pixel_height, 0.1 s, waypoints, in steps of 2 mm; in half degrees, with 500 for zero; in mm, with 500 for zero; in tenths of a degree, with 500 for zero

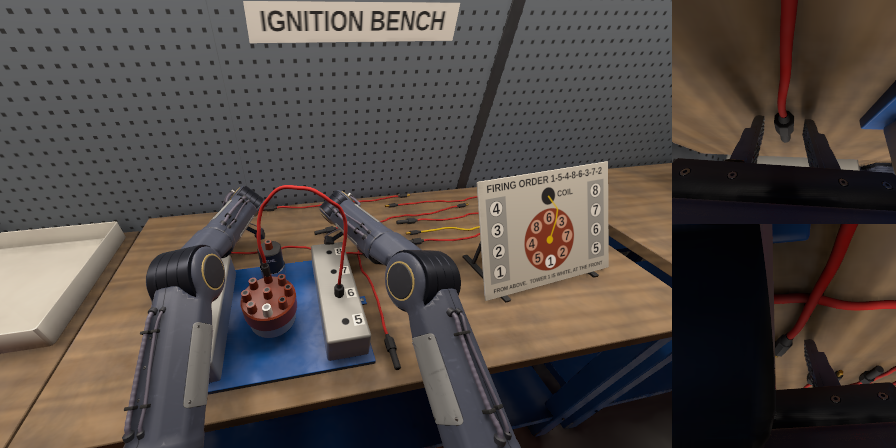R 133 564 602, 58 81 11, -19 0 98, 43. L -378 563 611, -64 76 -3, 4 0 -100, 42. Base. Camera 1433, 0 60 80, 100 0 0

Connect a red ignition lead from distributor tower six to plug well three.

R380254433500500500500 L209251434501498500500 B500500500
